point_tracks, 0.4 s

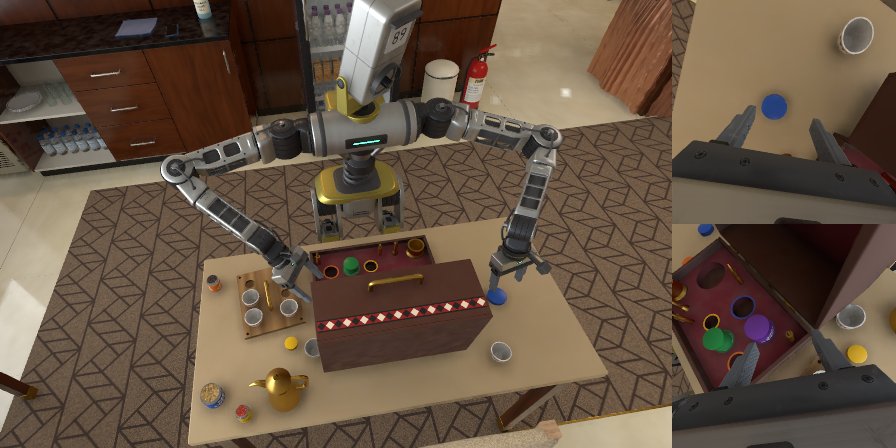R -65 181 1119, 64 65 42, -36 73 -58, 74. L 488 166 1110, 10 74 66, -93 31 -20, 76. Base. Camera 1105, -5 -64 -77
0: (283.7, 260.2, 1.069)
1: (318.7, 272.4, 1.147)
2: (305.8, 299.1, 1.092)
10: (513.5, 251.9, 1.030)
11: (490.7, 286.4, 1.101)
12: (518.9, 275.2, 1.120)
base: (0.000, 0.000, 0.000)

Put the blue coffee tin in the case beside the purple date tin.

0: (263.9, 269.8, 1.052)
1: (300.1, 289.5, 1.114)
2: (277.7, 313.4, 1.069)
10: (512.9, 263.7, 1.069)
11: (488.7, 293.3, 1.148)
12: (513.2, 279.5, 1.174)
